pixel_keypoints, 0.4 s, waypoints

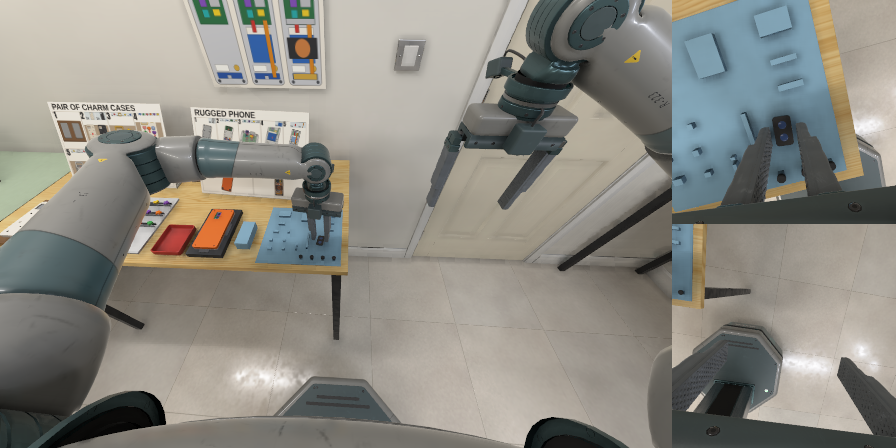R 255 -47 430, 0 66 75, 100 4 -3, 128. L -48 37 691, -1 66 75, 98 14 -12, 29. Base. Camera 1380, 0 -66 -75

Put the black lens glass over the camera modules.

R665375501 L482480515491522513476519513 B500500500
